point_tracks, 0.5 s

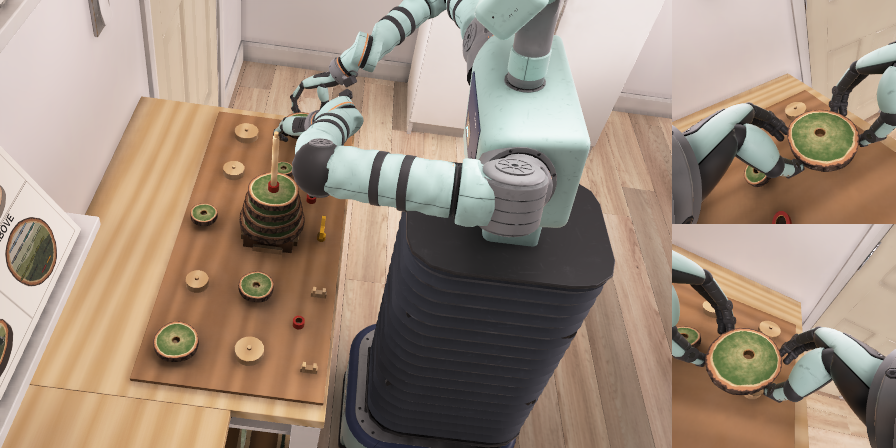R -66 -256 1628, -22 86 45, -92 -34 19, 40, tips 11 13 104, 20 66 105, 5 65 105. L -87 -196 1566, -2 24 97, 98 17 -2, 39, tips 11 -13 104, 17 -65 105, 4 -65 105. Base. Camera 1083, 10 -69 -72
0: (317.5, 63.6, 1.573)
1: (318.3, 117.1, 1.622)
2: (294.9, 109.3, 1.633)
3: (0.011, 0.013, 0.104)
4: (0.020, 0.066, 0.105)
5: (0.005, 0.065, 0.105)
10: (294.2, 114.9, 1.450)
11: (309.1, 138.1, 1.566)
12: (283.3, 133.6, 1.567)
13: (0.011, -0.013, 0.104)
14: (0.017, -0.065, 0.105)
15: (0.004, -0.065, 0.105)
base: (0.000, 0.000, 0.000)

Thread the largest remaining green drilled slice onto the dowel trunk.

0: (304.9, 45.2, 1.452)
1: (307.0, 103.5, 1.501)
2: (282.5, 96.6, 1.509)
3: (0.017, 0.015, 0.104)
4: (0.021, 0.063, 0.105)
10: (284.0, 99.9, 1.331)
11: (299.2, 125.4, 1.448)
12: (271.8, 121.6, 1.447)
13: (0.017, -0.014, 0.104)
14: (0.019, -0.063, 0.105)
